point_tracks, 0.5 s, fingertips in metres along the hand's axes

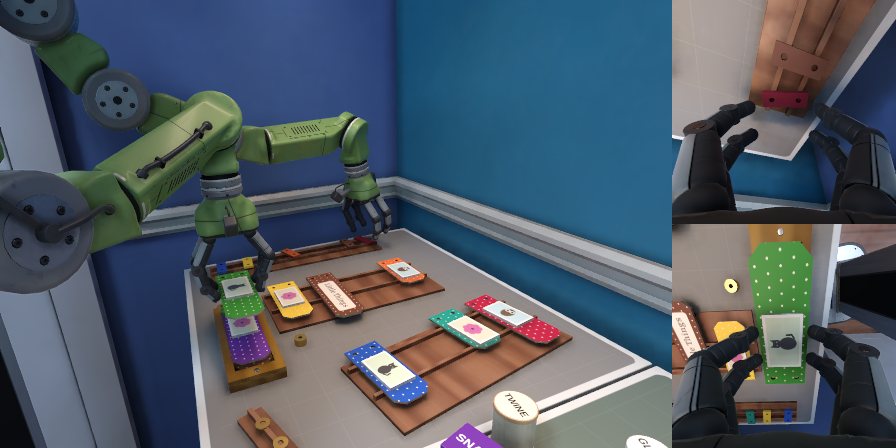R -162 98 664, 5 95 31, -93 16 -32, 53, tips 18 -35 147, 18 34 146, -18 34 147, -18 -35 147. L 84 10 1049, 21 88 43, -63 -21 74, 64, tips 18 40 146, 18 -40 147, -18 -39 146, -18 39 146. Base. Camera 386, -5 -95 -31
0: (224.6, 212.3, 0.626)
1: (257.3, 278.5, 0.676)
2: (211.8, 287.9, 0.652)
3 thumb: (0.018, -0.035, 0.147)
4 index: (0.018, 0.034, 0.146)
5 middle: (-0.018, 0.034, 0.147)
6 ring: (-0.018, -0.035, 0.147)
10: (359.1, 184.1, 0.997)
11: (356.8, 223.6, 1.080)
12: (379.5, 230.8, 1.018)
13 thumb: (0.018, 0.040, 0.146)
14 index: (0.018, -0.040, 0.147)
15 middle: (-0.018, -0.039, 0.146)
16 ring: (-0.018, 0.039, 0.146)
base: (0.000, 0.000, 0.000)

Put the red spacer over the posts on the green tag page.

0: (225.9, 221.1, 0.631)
1: (253.8, 287.1, 0.678)
2: (217.9, 294.7, 0.659)
3 thumb: (0.018, -0.034, 0.146)
4 index: (0.018, 0.032, 0.147)
5 middle: (-0.018, 0.032, 0.146)
6 ring: (-0.018, -0.032, 0.146)
10: (358.8, 191.2, 1.004)
11: (356.5, 229.9, 1.087)
12: (379.3, 237.5, 1.024)
13 thumb: (0.018, 0.040, 0.147)
15 middle: (-0.018, -0.040, 0.146)
16 ring: (-0.018, 0.040, 0.146)
